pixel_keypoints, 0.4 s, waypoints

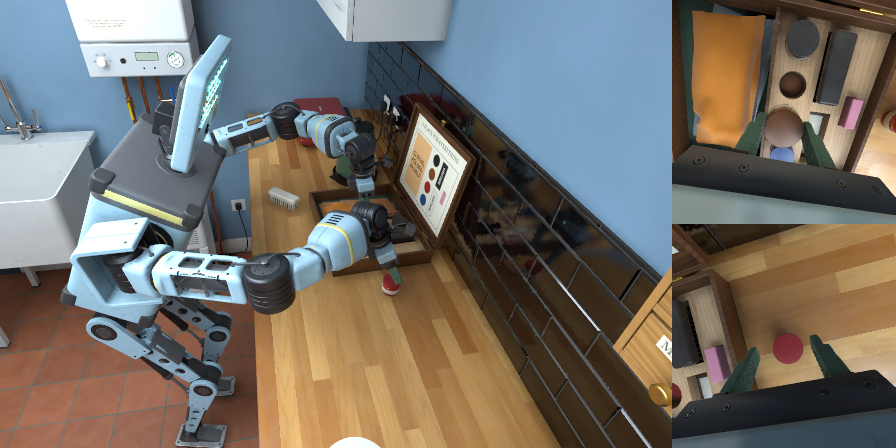R 159 124 1151, 38 68 63, 17 61 -77, 70. L 91 -57 1326, 10 77 63, 16 61 -78, 49. Base. Camera 885, 3 -79 -62

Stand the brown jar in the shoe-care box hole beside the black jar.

R543523500 L541436513545490516540475510
